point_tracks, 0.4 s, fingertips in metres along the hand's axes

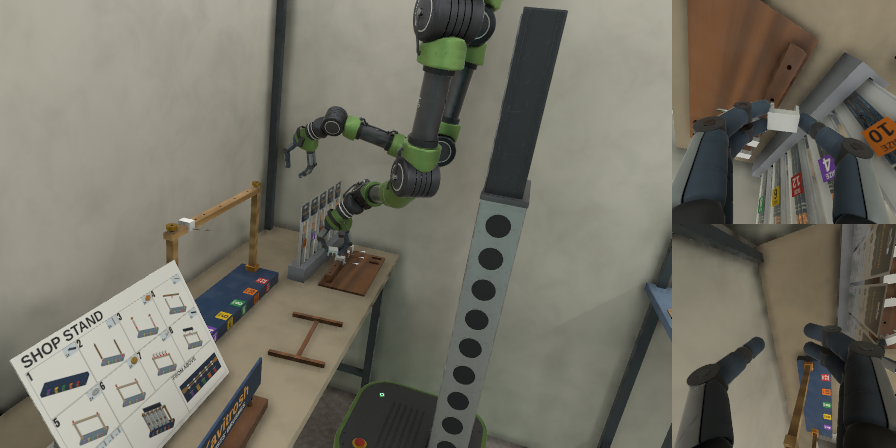R -139 -192 1766, -34 77 53, 84 51 -20, 43, tips 0 -30 145, 12 30 146, -12 29 147. L -10 85 1708, -16 83 54, -99 -11 -13, 28, tips 0 22 145, 12 -23 146, -12 -23 147. Base. Camera 794, 10 -93 -36
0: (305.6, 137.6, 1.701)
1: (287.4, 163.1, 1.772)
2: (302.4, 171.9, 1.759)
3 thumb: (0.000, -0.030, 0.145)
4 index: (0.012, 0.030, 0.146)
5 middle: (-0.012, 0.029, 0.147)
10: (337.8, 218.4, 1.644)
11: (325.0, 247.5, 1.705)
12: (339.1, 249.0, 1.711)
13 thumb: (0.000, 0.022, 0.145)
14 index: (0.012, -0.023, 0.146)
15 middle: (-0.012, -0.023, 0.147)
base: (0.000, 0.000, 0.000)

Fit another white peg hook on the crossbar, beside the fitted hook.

10: (341.0, 215.4, 1.584)
11: (324.2, 240.8, 1.656)
12: (333.0, 239.7, 1.673)
13 thumb: (0.000, 0.015, 0.142)
14 index: (0.012, -0.017, 0.145)
15 middle: (-0.012, -0.016, 0.145)
